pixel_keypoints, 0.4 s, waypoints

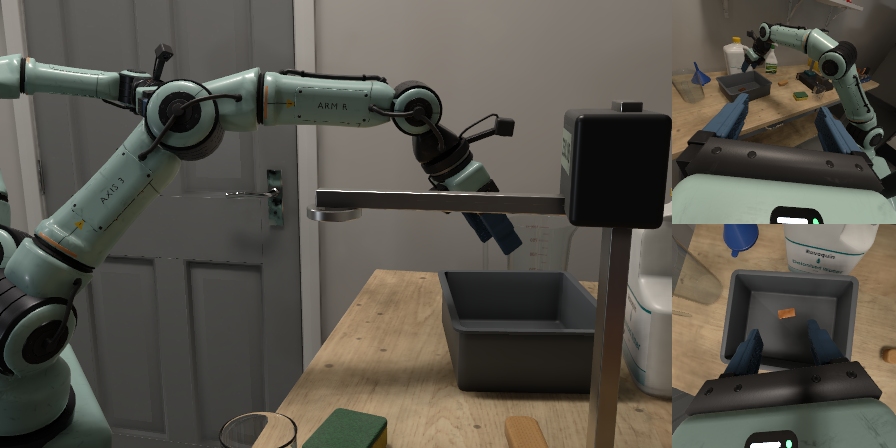R 231 18 924, 57 77 29, 20 21 -96, 64. L -255 -196 1143, 66 33 -68, -75 18 -64, 94. Camera 401, -1 -98 -21

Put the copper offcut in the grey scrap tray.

R613412498644503498670522498 L324313500
